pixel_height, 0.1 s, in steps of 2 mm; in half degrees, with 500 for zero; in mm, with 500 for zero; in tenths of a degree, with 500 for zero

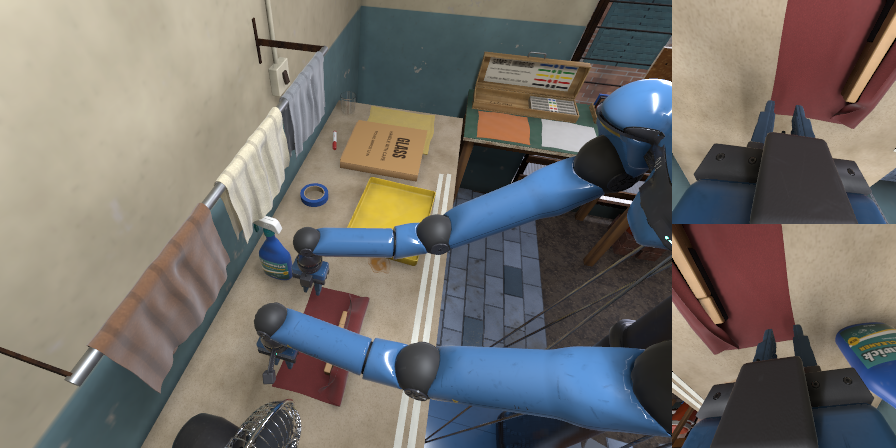R -79 929 565, 0 100 0, -96 0 29, 27. L -144 931 349, 0 100 0, 96 0 -28, 27. Base. Camera 1845, -1 75 66, 100 1 0

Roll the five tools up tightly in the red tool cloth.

R312287457 L283359457 B500500500
